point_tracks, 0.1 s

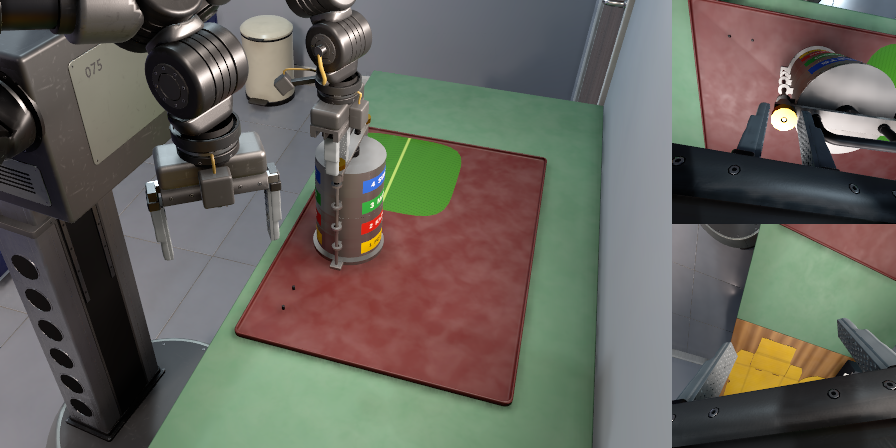R -131 15 767, 0 77 64, 96 -18 22, 110. L 2 -103 1091, -1 76 65, 37 -60 71, 32. Base. Camera 867, 1 -77 -64
0: (207.6, 148.0, 0.690)
1: (162.2, 246.8, 0.752)
2: (275.6, 225.7, 0.781)
10: (337.2, 94.3, 1.014)
11: (341.9, 151.5, 1.110)
12: (330.2, 168.3, 1.073)
base: (0.000, 0.000, 0.000)

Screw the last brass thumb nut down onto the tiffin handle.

10: (337.4, 94.3, 1.014)
11: (335.5, 149.4, 1.114)
12: (337.0, 170.7, 1.068)
